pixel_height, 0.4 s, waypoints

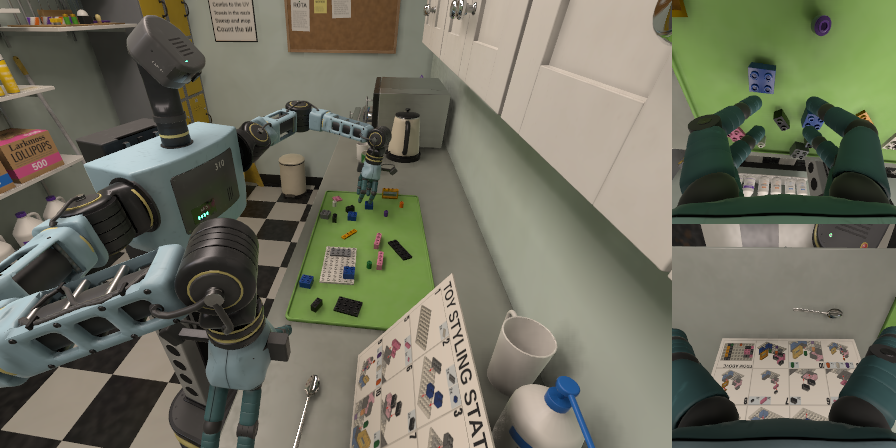R -105 413 224, 0 100 0, 12 0 99, 112, tips 19 -95 113, 19 94 113, -19 94 113, -19 -94 113. L 104 564 1039, -18 98 -1, 3 -1 -100, 44, tips 18 30 131, 19 -30 131, -19 -29 131, -19 29 131. Base. Camera 636, 0 55 83, 100 0 0

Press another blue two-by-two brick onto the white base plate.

R255394223500500500500i500500500m500500500r500500500 L364193065501514500499t500500500i500500500m500500500r500500500 B501499500
